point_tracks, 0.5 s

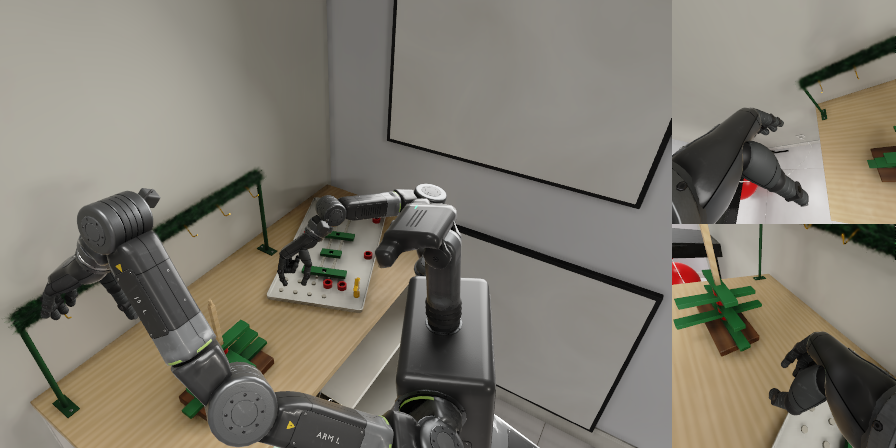R -116 160 1321, 2 98 18, -100 1 0, 22, tips 16 21 124, 15 73 126, 6 43 74, -10 40 66, -22 39 59. L -386 137 772, 2 82 58, 98 11 -19, 96, tips 15 12 123, 21 -106 124, 4 -106 125, -13 -107 122, -28 -104 102. Base. Camera 1031, -2 -81 -58
0: (292.1, 238.2, 1.299)
1: (300.9, 280.1, 1.321)
2: (286.0, 280.3, 1.321)
3: (0.016, 0.021, 0.124)
4: (0.015, 0.073, 0.126)
5: (0.006, 0.043, 0.074)
6: (-0.010, 0.040, 0.066)
7: (-0.022, 0.039, 0.059)
10: (72.8, 249.1, 0.702)
11: (129.7, 312.0, 0.761)
12: (66.7, 302.0, 0.782)
13: (0.015, 0.012, 0.123)
14: (0.021, -0.106, 0.124)
15: (0.004, -0.106, 0.125)
16: (-0.013, -0.107, 0.122)
17: (-0.028, -0.104, 0.102)
base: (0.000, 0.000, 0.000)

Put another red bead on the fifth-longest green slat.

0: (313.3, 231.2, 1.401)
1: (326.3, 268.2, 1.430)
2: (313.1, 271.3, 1.420)
4: (0.015, 0.072, 0.126)
5: (0.006, 0.044, 0.074)
6: (-0.010, 0.040, 0.065)
10: (72.7, 249.1, 0.702)
11: (129.7, 312.0, 0.761)
12: (66.7, 302.0, 0.782)
